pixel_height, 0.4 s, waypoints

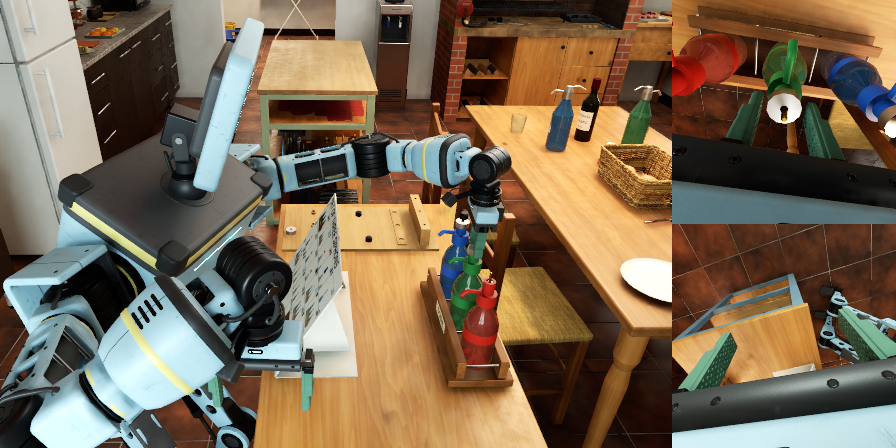R -91 582 522, 0 100 -1, -100 0 3, 110. L 340 681 1068, 0 100 -1, 5 1 100, 44. Base. Camera 941, 1 50 86, 100 -2 0

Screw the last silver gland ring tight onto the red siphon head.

R261397359 L467226303501484500500 B500500500
